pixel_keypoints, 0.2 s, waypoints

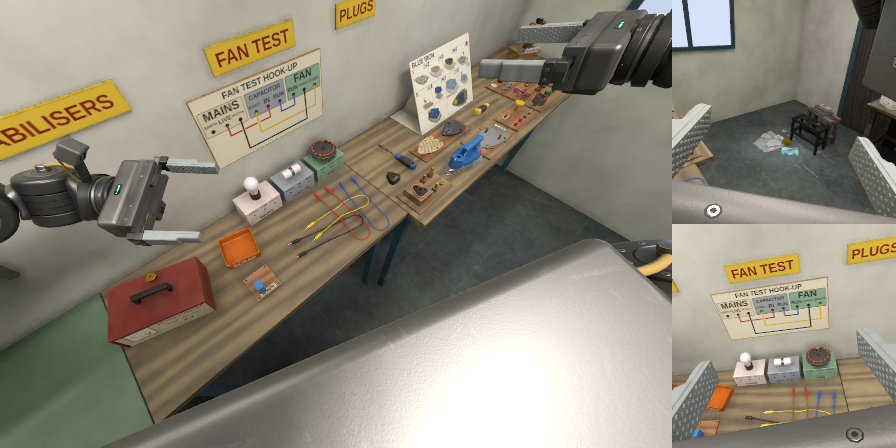R 242 -242 371, -69 -39 61, 68 -63 37, 110. L -205 -36 406, 100 3 7, 0 91 -42, 110. Base. Head -22 56. Camera 791, 0 -55 -83

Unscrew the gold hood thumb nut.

R785240501 L284460501357523501374412501 B501500568
